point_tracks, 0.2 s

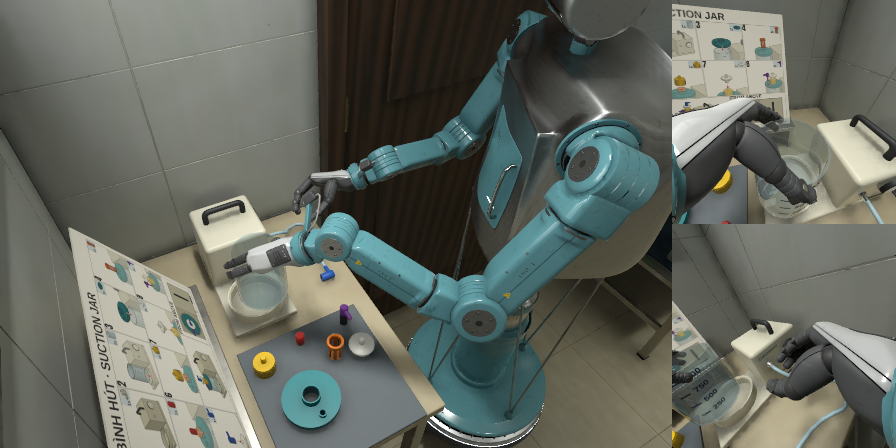R -73 -29 1119, -52 84 -14, -80 -43 42, 30, tips 15 24 124, 21 70 125, 4 70 126. L -165 68 972, -38 10 92, 84 -37 39, 96, tips 16 16 120, 21 -107 124, 4 -102 126. Base. Camera 1687, 1 -71 -70
0: (330.7, 169.0, 1.136)
1: (312.5, 215.0, 1.108)
2: (296.2, 206.3, 1.129)
3: (0.015, 0.024, 0.124)
4: (0.021, 0.070, 0.125)
5: (0.004, 0.070, 0.126)
10: (269.6, 253.3, 0.862)
11: (280.0, 244.8, 0.995)
12: (229.0, 267.2, 0.950)
13: (0.016, 0.016, 0.120)
14: (0.021, -0.107, 0.124)
15: (0.004, -0.102, 0.126)
base: (0.000, 0.000, 0.000)

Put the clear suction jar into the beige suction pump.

0: (330.8, 169.1, 1.136)
1: (312.8, 215.2, 1.108)
2: (296.3, 206.4, 1.129)
3: (0.015, 0.025, 0.124)
10: (262.3, 252.8, 0.879)
11: (272.3, 244.6, 1.011)
12: (224.0, 265.8, 0.967)
13: (0.015, -0.007, 0.124)
14: (0.021, -0.084, 0.129)
15: (0.004, -0.086, 0.126)
